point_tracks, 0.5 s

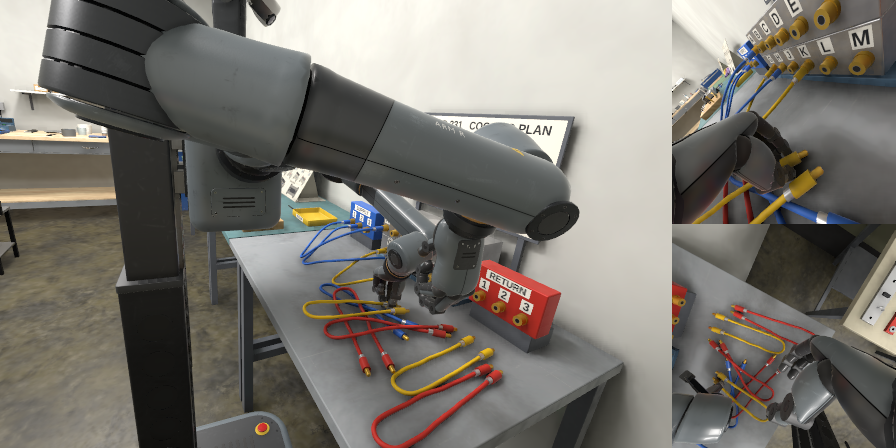R 146 76 520, -28 20 94, 7 98 -19, 48, tips 17 14 123, 26 79 124, 6 79 125, -13 40 67. L 137 207 852, -8 94 34, 15 34 -93, 8, tips 16 -33 123, 25 -60 125, 6 -56 124, -13 -40 61. Base. Camera 1279, 8 -95 -30
0: (479.3, 265.0, 0.408)
1: (424.3, 249.7, 0.527)
2: (429.3, 292.7, 0.514)
3: (0.017, 0.014, 0.123)
4: (0.026, 0.079, 0.124)
5: (0.006, 0.079, 0.125)
6: (-0.013, 0.040, 0.067)
10: (394.0, 261.0, 0.812)
11: (389.2, 305.7, 0.839)
12: (386.0, 299.5, 0.866)
13: (0.016, -0.033, 0.123)
14: (0.025, -0.060, 0.125)
15: (0.006, -0.056, 0.124)
16: (-0.013, -0.040, 0.061)
base: (0.000, 0.000, 0.000)

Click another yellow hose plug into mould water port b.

0: (479.9, 265.0, 0.409)
1: (424.8, 249.7, 0.528)
2: (429.8, 292.8, 0.515)
6: (-0.013, 0.040, 0.066)
10: (390.7, 253.0, 0.805)
11: (389.5, 296.9, 0.839)
12: (387.1, 292.5, 0.858)
13: (0.021, -0.065, 0.109)
14: (0.023, -0.042, 0.117)
15: (0.006, -0.041, 0.116)
16: (-0.013, -0.042, 0.057)
